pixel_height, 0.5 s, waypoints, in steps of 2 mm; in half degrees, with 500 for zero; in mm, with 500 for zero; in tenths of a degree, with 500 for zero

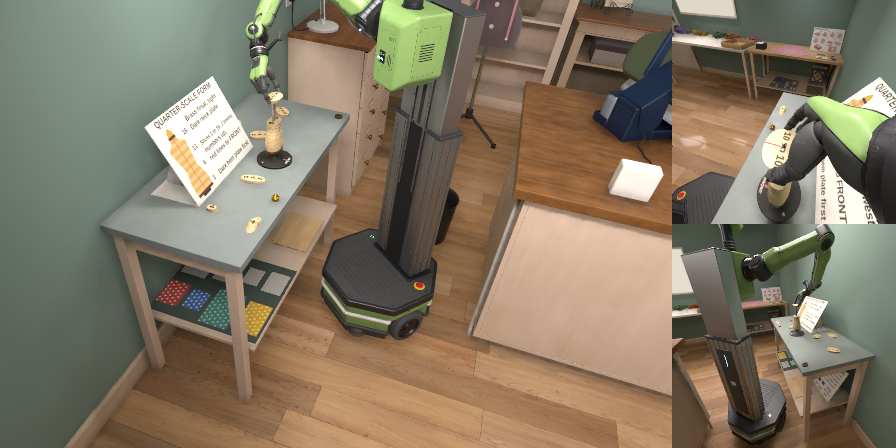R -170 767 1614, 46 87 -17, -33 -1 -95, 47, tips 16 6 124, 15 89 126, 6 45 62, -10 43 56. Base. Camera 1811, 4 64 77, 100 -6 0

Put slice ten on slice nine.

R273102508500500500484t501513500i501487500m500500500r500500500 B500500500
